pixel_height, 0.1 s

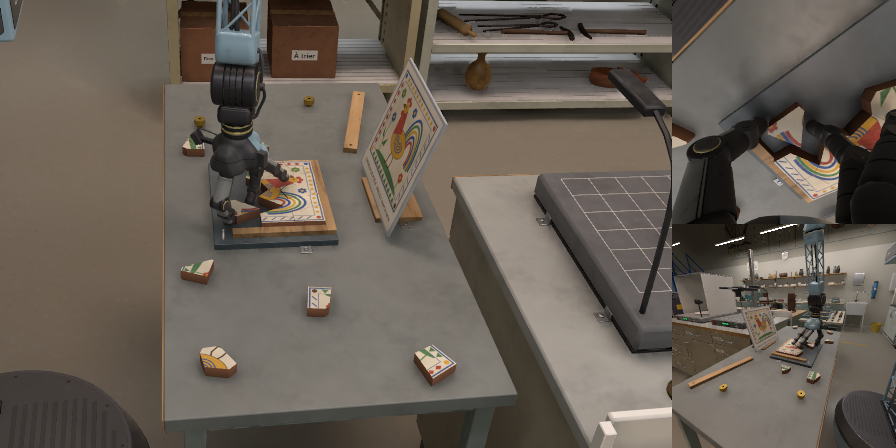R -127 971 1401, 2 100 3, 47 -3 88, 52, tips 0 -35 176, 30 126 155, 0 41 178, -30 126 155. Base. Camera 1013, 4 58 81, 100 -7 0

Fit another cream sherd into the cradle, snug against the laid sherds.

R237205045507500497501t500500500i500500500m500500500r500500500
